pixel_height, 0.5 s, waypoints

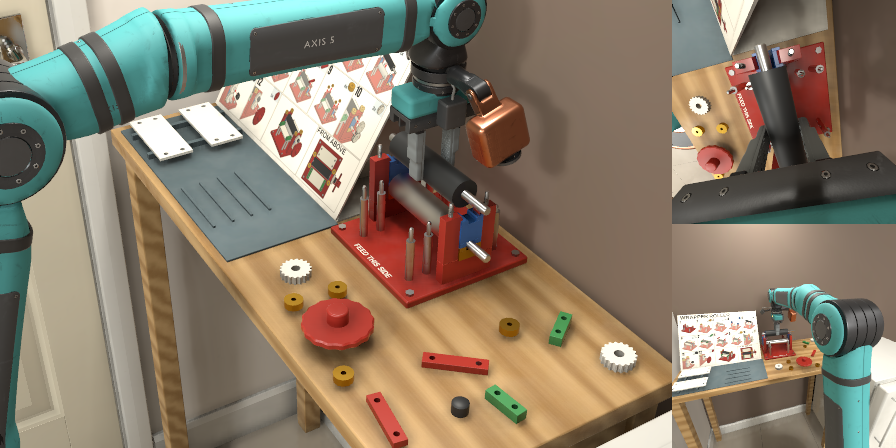R 127 705 1153, 0 100 0, 87 0 50, 39. Base. Camera 837, 0 57 82, 100 0 0

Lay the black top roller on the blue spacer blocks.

R430172120500499499488 B500499500
